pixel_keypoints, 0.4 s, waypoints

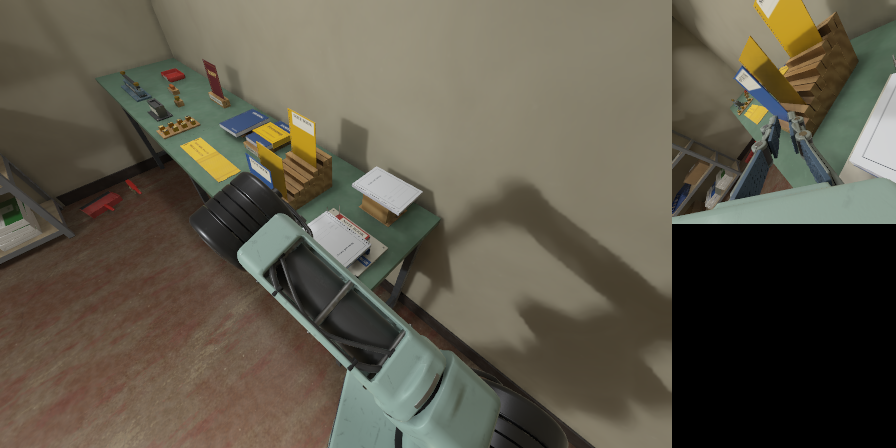R -192 -43 864, -28 -56 78, 88 18 44, 16. Base. Head 16 50. Camera 758, 0 -64 -77

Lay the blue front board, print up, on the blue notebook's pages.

R453487513437472519447471518 B500500500 E500500
